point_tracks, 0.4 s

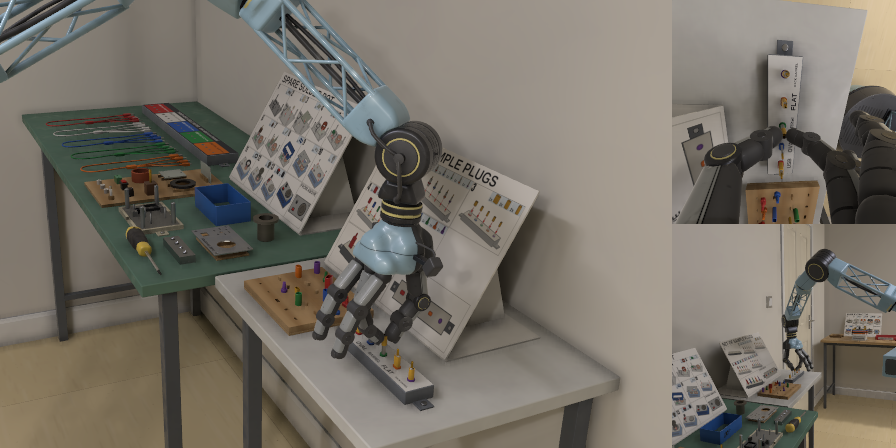R 75 160 1303, -10 95 31, -88 6 -46, 4, tips 0 -14 175, 30 94 176, 0 13 178, -30 95 176. Camera 676, 3 -93 -36
0: (394.4, 254.8, 1.266)
1: (391.3, 327.8, 1.308)
2: (378.1, 329.6, 1.297)
3: (0.000, -0.014, 0.175)
4: (0.030, 0.094, 0.176)
5: (0.000, 0.013, 0.178)
6: (-0.030, 0.095, 0.176)

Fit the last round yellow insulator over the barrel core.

0: (393.9, 262.1, 1.270)
1: (389.9, 334.8, 1.311)
2: (378.7, 336.3, 1.302)
3: (0.000, -0.007, 0.172)
5: (0.000, 0.000, 0.172)
